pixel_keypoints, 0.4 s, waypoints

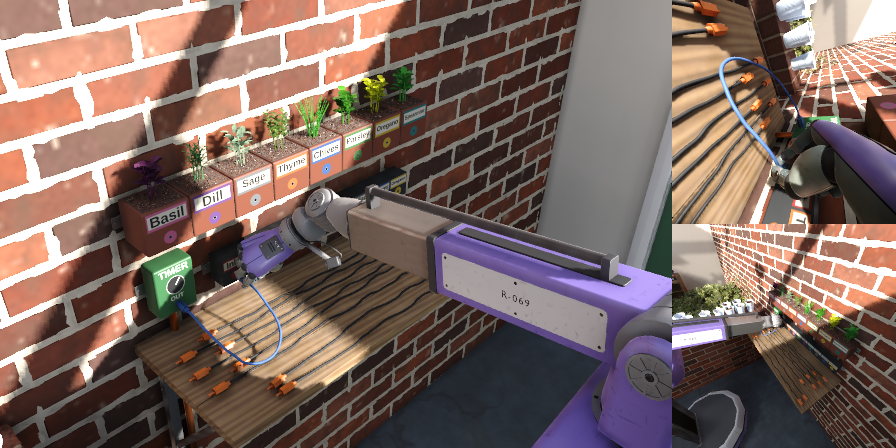R -173 110 1321, -40 43 81, -76 34 -56, 0, tips 20 46 121, 22 62 123, 6 35 78, -8 29 66, -17 30 57. Base. Camera 878, 0 -85 -53

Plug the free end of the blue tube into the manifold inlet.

R430541508415573507407579508t499521489i498479492m500499495r500501496l500501500 B500500500
